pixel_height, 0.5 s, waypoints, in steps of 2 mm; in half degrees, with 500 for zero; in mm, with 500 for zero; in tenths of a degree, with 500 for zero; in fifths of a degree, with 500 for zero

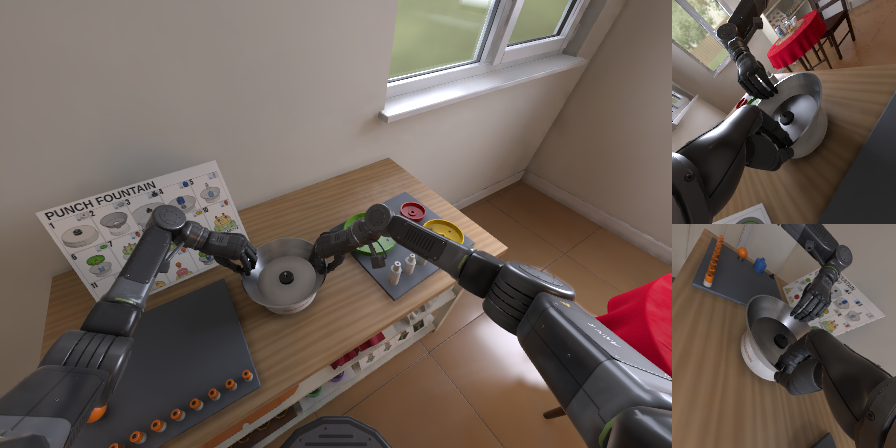R -31 616 421, -21 98 0, -98 -21 -3, 0, tips 16 39 124, 21 53 126, 4 54 125, -12 55 121, -27 55 109. L -244 615 415, 21 98 1, -98 21 -2, 0, tips 16 -39 124, 21 -53 125, 5 -53 125, -13 -54 122, -27 -51 109. Base. Head 0 46. Camera 1459, 0 72 69, 100 0 0

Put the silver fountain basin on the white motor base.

R323269419500500499501t501530485i498482491m500491496r500497499l500500500 L245270420501500500501t507468484i499516493m500508496r501506497l500500500
